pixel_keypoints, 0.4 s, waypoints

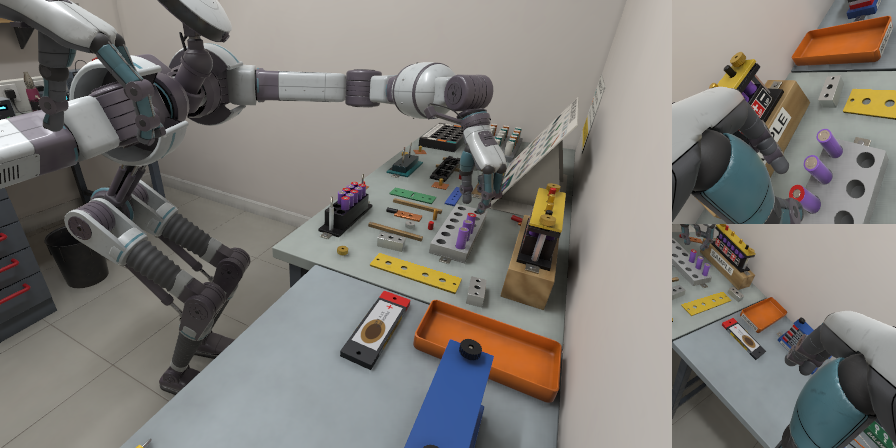R -303 -131 498, -2 87 49, 98 11 -16, 119, tips 21 -14 152, 30 130 154, 6 130 155. L 324 -53 902, -2 87 49, -36 -46 81, 17, tips 21 -32 154, 23 -85 155, 9 -54 93. Base. Camera 1296, 2 -87 -49

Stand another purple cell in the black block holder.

R236190501t500500500i500500500 L644412518629478519640490514t500500500i500500500m500500500 B500500500
